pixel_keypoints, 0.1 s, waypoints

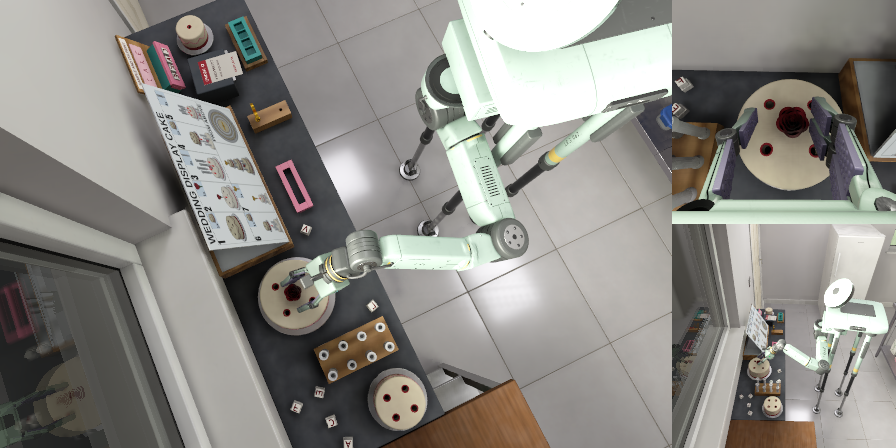R -92 168 1122, -61 46 65, -44 -87 20, 60. Base. Camera 1287, 0 -21 -98

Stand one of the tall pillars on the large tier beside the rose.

R501587480476634484463592482 B500500500
